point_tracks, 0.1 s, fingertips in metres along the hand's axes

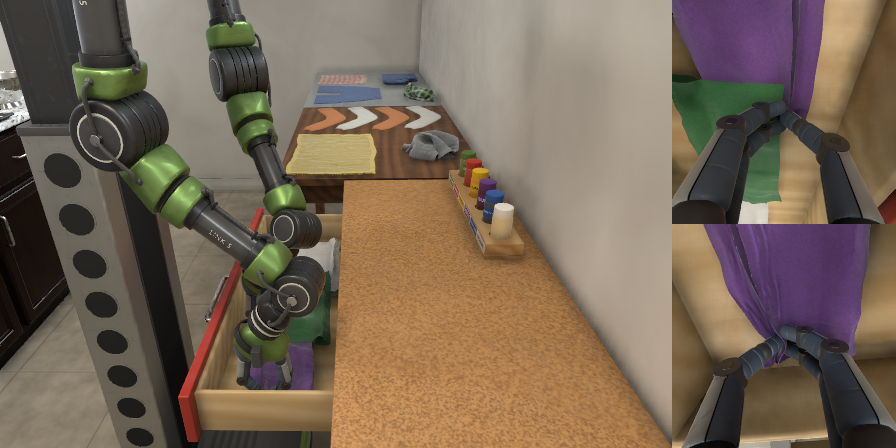R -117 296 859, 4 89 45, 100 -2 -6, 0, tips 0 -9 146, 12 4 147, -12 5 147. L -135 211 1019, 4 89 45, -100 2 6, 0, tips 0 5 146, 12 -7 147, -12 -4 146. Base. Camera 1369, -2 -89 -45
0: (260.0, 338.5, 0.805)
1: (262.1, 392.7, 0.859)
2: (273.5, 392.7, 0.858)
3 thumb: (0.000, -0.009, 0.146)
4 index: (0.012, 0.004, 0.147)
5 middle: (-0.012, 0.005, 0.147)
10: (263.6, 276.0, 0.965)
11: (265.0, 325.0, 1.019)
12: (274.5, 324.9, 1.018)
13 thumb: (0.000, 0.005, 0.146)
14 index: (0.012, -0.007, 0.147)
15 middle: (-0.012, -0.004, 0.146)
base: (0.000, 0.000, 0.000)

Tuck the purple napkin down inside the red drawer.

0: (259.7, 339.4, 0.806)
1: (261.7, 393.5, 0.860)
2: (273.1, 393.5, 0.859)
3 thumb: (0.000, -0.001, 0.143)
4 index: (0.012, 0.000, 0.145)
5 middle: (-0.012, -0.001, 0.145)
10: (263.6, 275.6, 0.964)
11: (265.0, 324.6, 1.019)
12: (274.6, 324.6, 1.017)
13 thumb: (0.000, -0.002, 0.143)
14 index: (0.012, 0.000, 0.145)
15 middle: (-0.012, 0.000, 0.145)
